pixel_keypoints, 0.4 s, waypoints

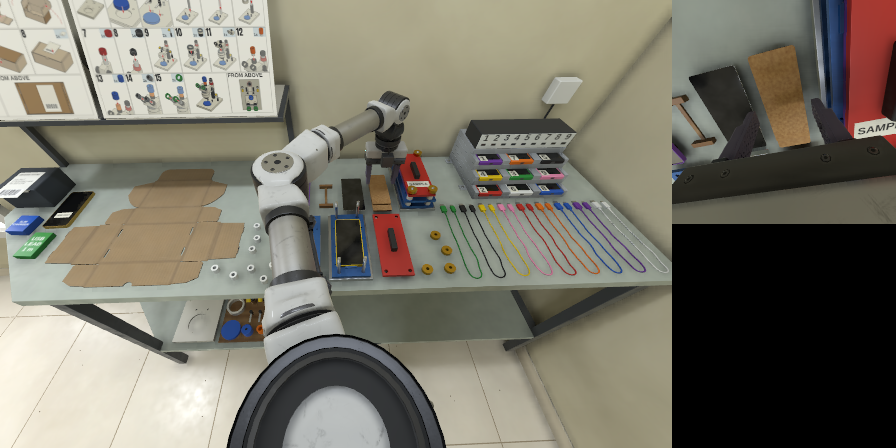R 140 -140 787, 0 65 76, 100 -2 2, 68. Base. Head 0 50. Camera 576, 0 -64 -77

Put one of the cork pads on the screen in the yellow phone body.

R547396532528444529555443529 B500500500 E501500
